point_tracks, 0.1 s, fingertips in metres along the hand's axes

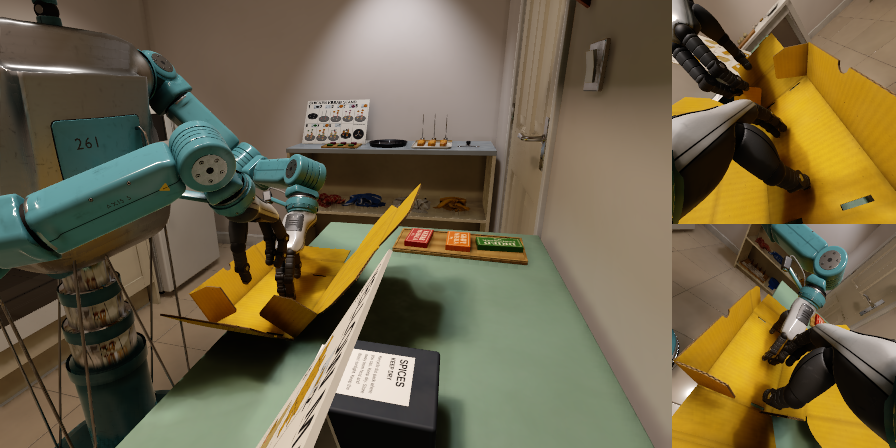R -124 69 629, 3 95 32, 46 -30 84, 52, tips 15 14 124, 21 80 125, 4 80 125. L -87 115 762, 3 95 32, 13 -32 94, 75, tips 15 -2 125, 21 -92 126, 4 -92 126. Base. Camera 1162, -3 -95 -32
0: (251.8, 193.7, 0.591)
1: (244.4, 274.6, 0.599)
2: (271.9, 257.4, 0.659)
3 thumb: (0.015, 0.014, 0.124)
4 index: (0.021, 0.080, 0.125)
5 middle: (0.004, 0.080, 0.125)
10: (286.8, 223.8, 0.724)
11: (296.2, 271.0, 0.807)
12: (284.8, 293.5, 0.718)
13 thumb: (0.015, -0.002, 0.125)
14 index: (0.021, -0.092, 0.126)
15 middle: (0.004, -0.092, 0.126)
base: (0.000, 0.000, 0.000)

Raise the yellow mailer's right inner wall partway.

0: (257.9, 199.8, 0.608)
1: (250.4, 278.4, 0.616)
2: (277.0, 261.2, 0.676)
3 thumb: (0.015, 0.013, 0.124)
4 index: (0.021, 0.081, 0.125)
10: (290.5, 201.2, 0.745)
11: (299.9, 247.4, 0.838)
12: (287.6, 271.1, 0.730)
13 thumb: (0.015, 0.012, 0.123)
14 index: (0.021, -0.104, 0.125)
15 middle: (0.004, -0.106, 0.125)
